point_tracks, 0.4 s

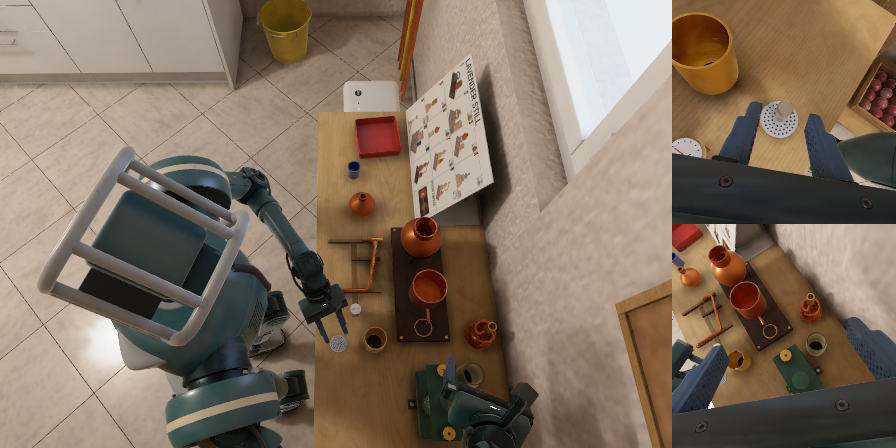R 257 269 782, 25 -27 93, 93 33 -15, 110. L -2 281 1159, 31 86 39, -90 40 -17, 42. Base. Camera 1233, -1 -41 -91
0: (487.7, 425.5, 0.670)
1: (446.9, 363.7, 0.792)
2: (520.3, 392.7, 0.772)
10: (318.8, 294.8, 1.112)
11: (323.2, 337.6, 1.154)
12: (344.8, 327.0, 1.164)
base: (0.000, 0.000, 0.000)

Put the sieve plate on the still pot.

0: (487.8, 425.7, 0.670)
1: (447.0, 363.8, 0.792)
2: (520.4, 392.8, 0.772)
10: (322.3, 302.8, 1.121)
11: (326.3, 345.0, 1.162)
12: (347.7, 334.5, 1.173)
